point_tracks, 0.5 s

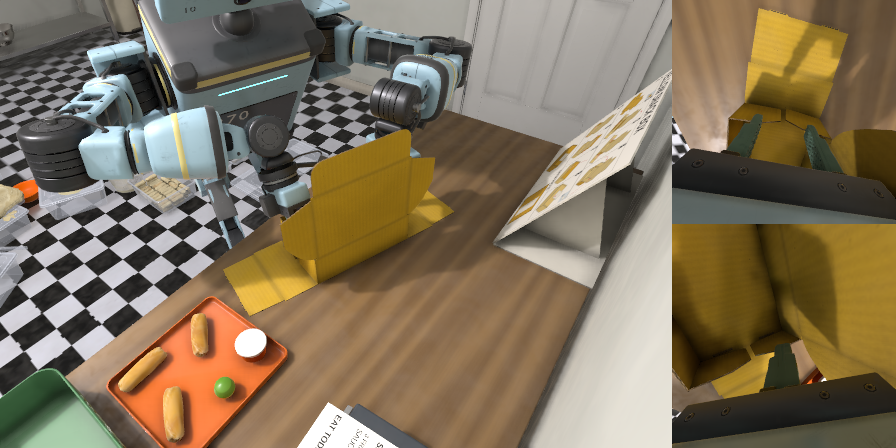R -60 40 783, 28 90 32, 46 17 -87, 0. L 112 -64 887, 4 72 69, 53 57 -63, 59. Base. Camera 642, -4 -73 -69
0: (281.4, 183.7, 0.744)
1: (300.1, 243.4, 0.792)
2: (304.4, 245.7, 0.774)
10: (391.7, 143.3, 0.804)
11: (400.4, 202.6, 0.862)
12: (377.2, 182.8, 0.911)
base: (0.000, 0.000, 0.000)

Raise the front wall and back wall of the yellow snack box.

0: (249.8, 186.0, 0.705)
1: (263.6, 243.7, 0.772)
2: (272.3, 245.4, 0.763)
10: (391.9, 145.8, 0.807)
11: (401.6, 205.7, 0.863)
12: (376.0, 183.5, 0.917)
